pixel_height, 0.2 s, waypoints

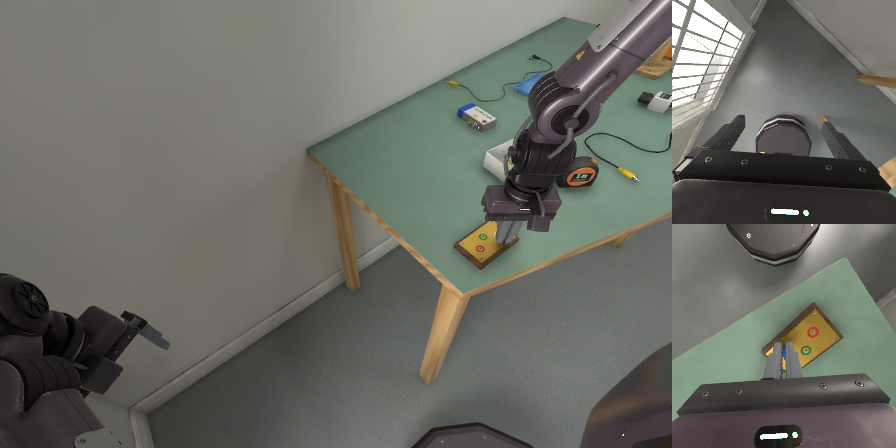R 269 558 398, 0 100 0, -100 0 9, 4. L -339 450 118, 0 100 0, 42 0 91, 110. Base. Camera 595, -9 77 63, 99 12 0

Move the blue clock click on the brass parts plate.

R503236034501500500496 L128382146500500500500
